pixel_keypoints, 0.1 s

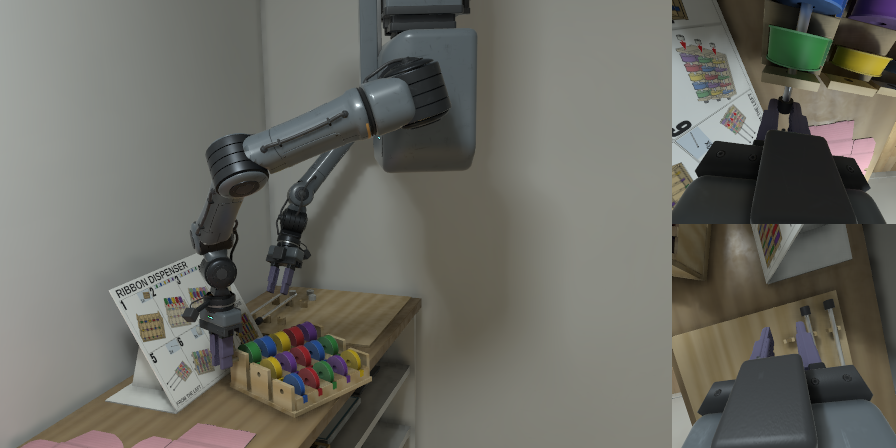R -167 187 1916, -20 94 -27, -90 -7 44, 34. L -253 304 1488, 1 98 18, 71 12 -69, 19. Base. Camera 677, -3 -98 -20

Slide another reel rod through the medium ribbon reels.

R451532526451592527435589526 L386624502390703507385700498 B500500500
